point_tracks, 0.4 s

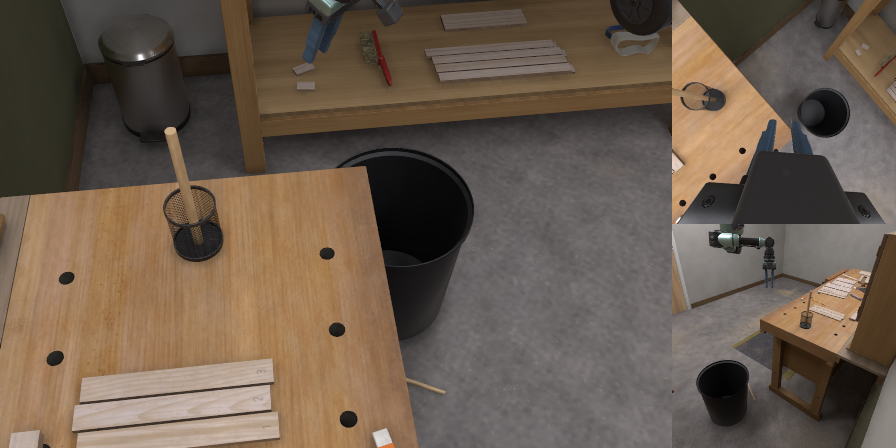R -29 -265 1088, -25 42 87, 64 -60 48, 22. Camera 1858, -1 -62 -79
0: (335.9, -7.0, 0.984)
1: (306.7, 55.0, 1.078)
2: (324.6, 41.6, 1.098)

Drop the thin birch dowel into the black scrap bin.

0: (375.1, -3.1, 1.053)
1: (343.4, 60.4, 1.142)
2: (365.5, 41.3, 1.172)
